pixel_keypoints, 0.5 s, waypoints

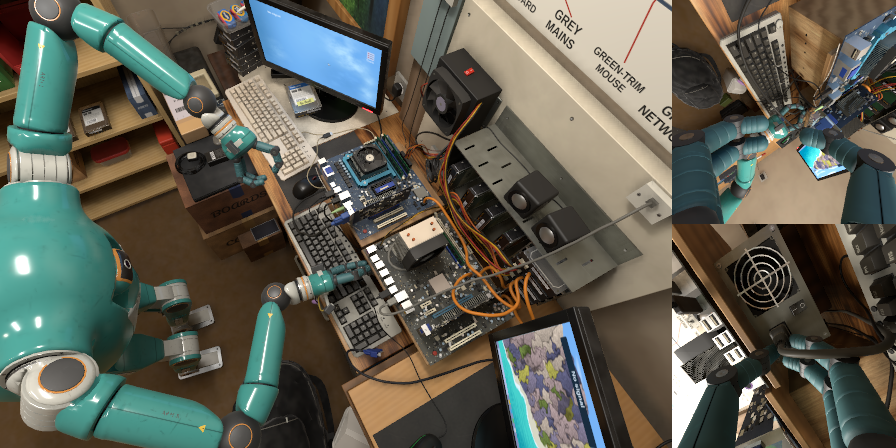R 73 115 920, 94 -28 21, -22 0 98, 5, tips 0 -13 146, 12 13 148, -12 6 145. L -164 -117 901, 62 68 40, 78 -46 -42, 30, tips 0 24 130, 12 -23 131, -12 -23 131. Base. Camera 1776, 2 -42 -91

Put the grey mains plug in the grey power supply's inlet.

R482587499529567491525564507t500493500i500505499m500512502 L401375499442422500428437500t500500500i500500500m500500500
